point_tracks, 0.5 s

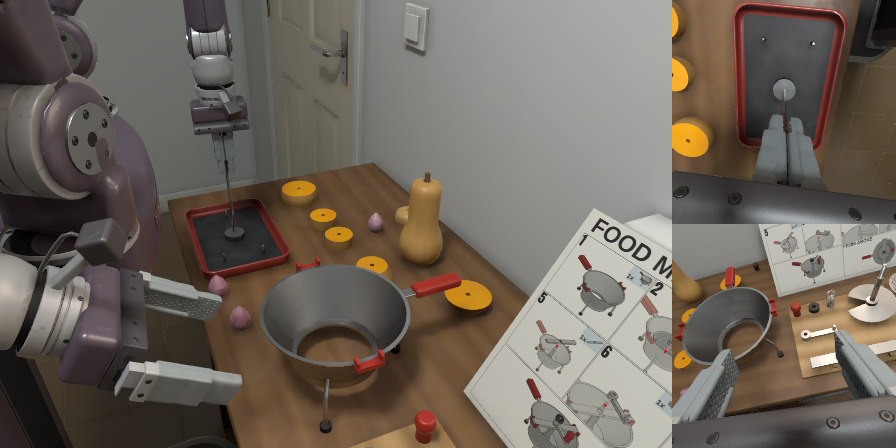R -114 111 469, 78 30 55, 34 53 -78, 94. L -206 -111 951, 1 85 52, -96 16 -24, 5. Base. Camera 574, 0 -85 -52
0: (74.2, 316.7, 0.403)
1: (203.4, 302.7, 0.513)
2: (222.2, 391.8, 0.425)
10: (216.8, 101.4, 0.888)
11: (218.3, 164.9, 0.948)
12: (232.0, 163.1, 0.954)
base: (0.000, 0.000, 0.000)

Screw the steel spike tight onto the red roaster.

0: (73.7, 315.6, 0.403)
1: (203.0, 302.0, 0.513)
2: (221.6, 390.8, 0.425)
10: (217.3, 100.8, 0.889)
11: (224.0, 161.4, 0.960)
12: (230.0, 164.5, 0.947)
